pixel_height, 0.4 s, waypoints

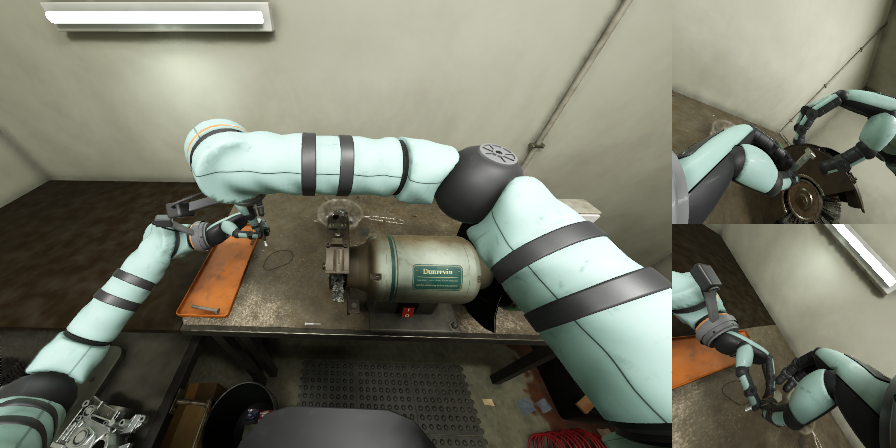R -156 294 328, 2 100 5, -28 -4 96, 28, tips 13 19 104, 18 60 106, 3 59 105. L -158 333 332, 90 -4 -44, -44 -1 -90, 3, tips 12 -31 104, 17 -46 106, 3 -47 105. Base. Head 2 40. Camera 550, 0 68 73, 100 0 0

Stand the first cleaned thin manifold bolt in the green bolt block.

R255218257500500500492t500505500i500494499m500496500 L260231218500500500497t501486495i499510496m500506497 B500500500
